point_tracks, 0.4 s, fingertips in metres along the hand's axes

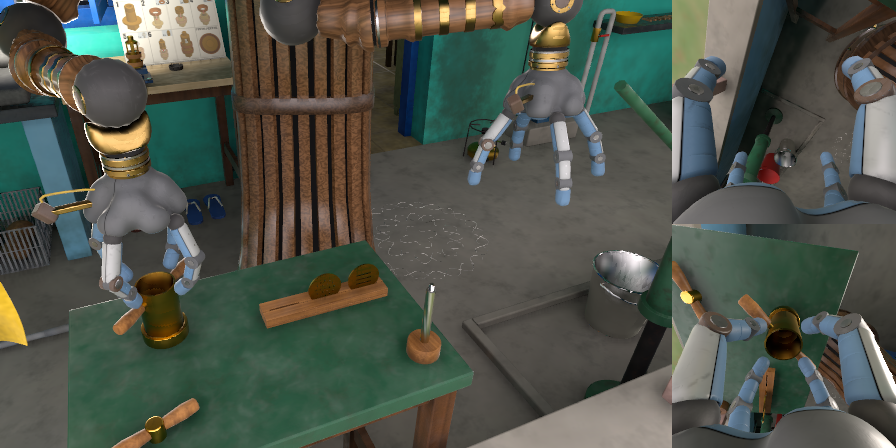R -275 80 787, -1 84 54, 28 -51 81, 74, tips 0 -46 179, 46 0 179, 0 47 179, -47 0 179. L 355 -93 933, 6 90 43, -100 7 -1, 195, tips 0 110 179, 110 0 179, 0 -110 179, -110 0 179. Base. Camera 609, 1 -84 -54
0: (135.9, 207.5, 0.723)
1: (132.9, 296.0, 0.749)
2: (168.0, 258.5, 0.825)
3 thumb: (0.000, -0.046, 0.179)
4 index: (0.046, 0.000, 0.179)
5 middle: (0.000, 0.047, 0.179)
6 ring: (-0.047, 0.000, 0.179)
10: (542.5, 103.3, 0.881)
11: (474.8, 175.2, 0.932)
12: (595.5, 166.4, 0.934)
13 thumb: (0.000, 0.110, 0.179)
14 index: (0.110, 0.000, 0.179)
15 middle: (0.000, -0.110, 0.179)
16 ring: (-0.110, 0.000, 0.179)
base: (0.000, 0.000, 0.000)

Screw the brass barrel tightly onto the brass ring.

0: (138.4, 214.4, 0.733)
1: (124.1, 295.4, 0.771)
2: (181.7, 268.8, 0.825)
3 thumb: (0.000, -0.046, 0.178)
5 middle: (0.000, 0.048, 0.179)
10: (542.9, 103.2, 0.881)
11: (475.1, 175.0, 0.932)
12: (595.6, 166.4, 0.934)
